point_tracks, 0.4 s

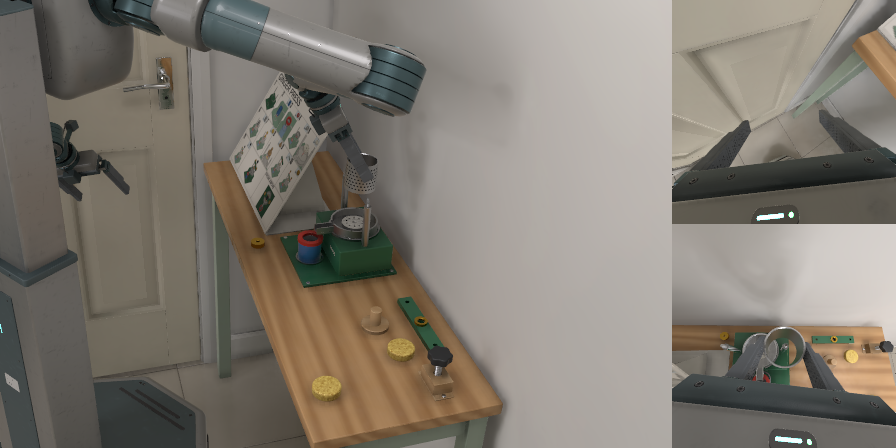R 57 -123 1732, 46 71 53, 17 52 -84, 67. L -624 -85 2144, 25 45 86, 97 -12 -22, 128. Base. Camera 1059, 5 -85 -52
0: (336.1, 122.5, 1.668)
1: (357.6, 157.0, 1.769)
2: (365.6, 175.5, 1.695)
10: (77.2, 168.4, 2.041)
11: (126.1, 187.4, 2.128)
12: (75.8, 194.8, 2.160)
base: (0.000, 0.000, 0.000)

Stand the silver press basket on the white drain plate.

0: (333.7, 141.9, 1.741)
1: (348.4, 169.9, 1.851)
2: (365.6, 186.4, 1.789)
10: (77.1, 168.4, 2.041)
11: (126.0, 187.4, 2.128)
12: (75.7, 194.8, 2.160)
